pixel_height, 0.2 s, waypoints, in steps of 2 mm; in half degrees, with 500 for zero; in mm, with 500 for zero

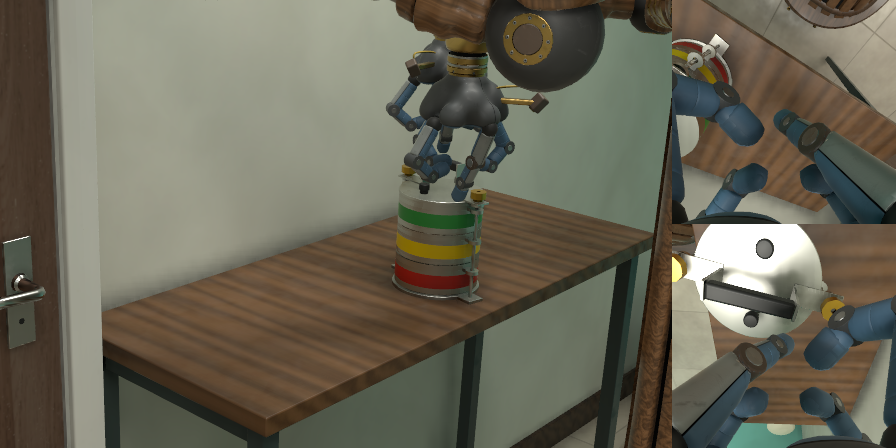R 203 470 1878, 0 100 0, -12 0 99, 14, tips 0 0 178, 35 0 132, 0 34 132, -34 0 132. L 205 483 1637, 0 100 0, 58 0 -81, 15, tips 0 0 179, 34 0 132, 0 -35 133, -35 0 132. Camera 711, 1 32 95, 100 -4 0

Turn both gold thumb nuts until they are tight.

R440140123500463500499i500501500m500501500r500500500 L463187115500502500499t500500499i500501500m501500500r500500500
